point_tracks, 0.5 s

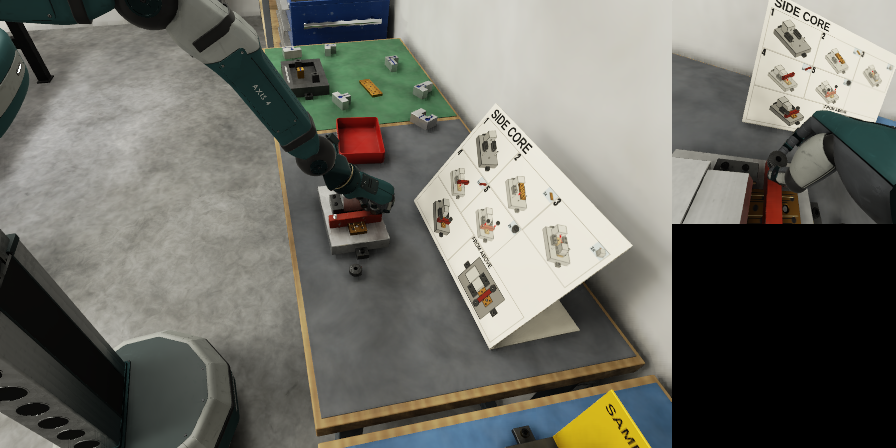R 92 -38 922, 8 42 91, 98 15 -15, 10, tips 14 29 124, 15 64 125, 7 43 67. Base. Camera 710, 0 -69 -72
0: (375.5, 180.0, 0.813)
1: (368.4, 205.8, 0.924)
2: (381.1, 207.7, 0.919)
3: (0.014, 0.029, 0.124)
4: (0.015, 0.064, 0.125)
5: (0.007, 0.043, 0.067)
base: (0.000, 0.000, 0.000)

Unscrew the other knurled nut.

0: (379.4, 165.1, 0.834)
1: (370.9, 206.2, 0.922)
2: (379.3, 205.0, 0.924)
3: (0.020, 0.069, 0.105)
4: (0.023, 0.024, 0.103)
5: (0.007, 0.044, 0.063)
